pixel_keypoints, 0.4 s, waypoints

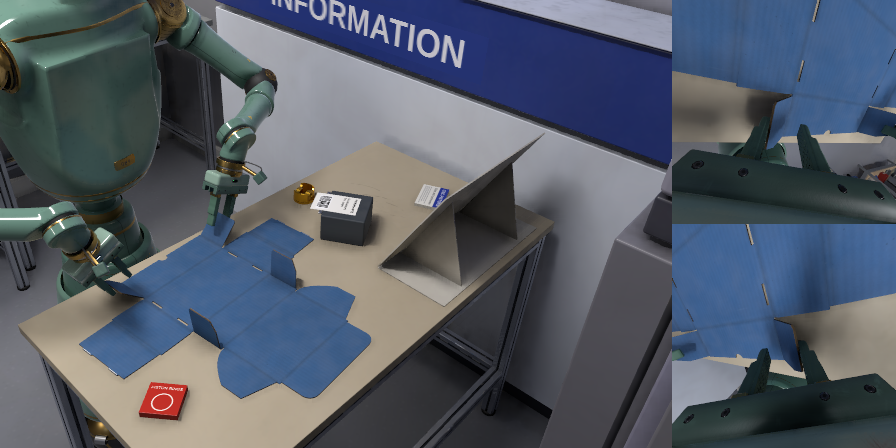R -467 122 1364, 25 58 78, -56 74 -37, 40. L -287 -10 1559, -24 94 23, -54 6 -84, 39. Base. Camera 961, 3 -81 -58

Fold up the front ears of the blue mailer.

R277511530312545526298568530 L373433469355506473369504467 B500500500
